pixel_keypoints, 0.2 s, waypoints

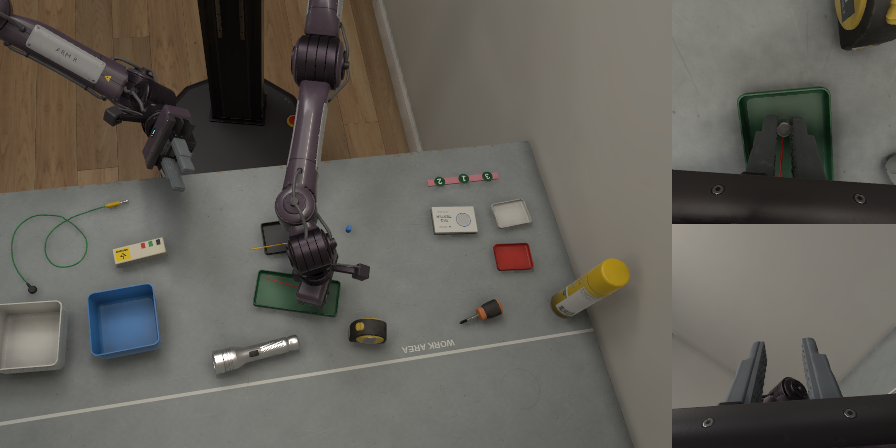R -257 -81 1021, 40 71 -57, -52 69 50, 30. L -25 141 1229, 9 46 88, -28 86 -42, 11. Camera 1196, 11 -40 -91

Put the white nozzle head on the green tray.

R329360500352410500341443500 L479567501483617498490589503
